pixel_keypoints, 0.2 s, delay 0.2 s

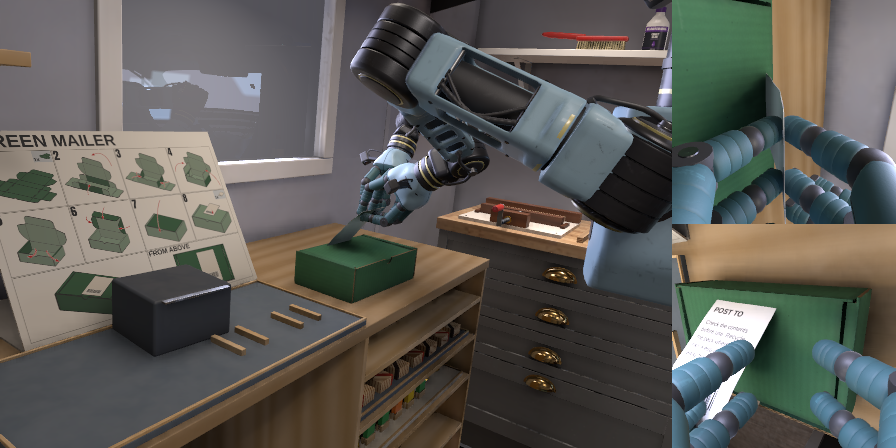R 84 -29 1106, -38 90 -20, 49 38 79, 33, tips 19 -25 131, 19 24 131, -19 25 131, -19 -25 131. L 65 -23 1011, -67 44 60, -41 -89 18, 0, tips 19 5 131, 19 -7 131, -19 -6 130, -19 5 130. Base. Camera 1226, 8 -97 -22

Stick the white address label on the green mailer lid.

R546413471t500500500i500500500m500500500r500500500 L590473496538507496542521497t500489495i500514493m500514493r500487493 B500500500
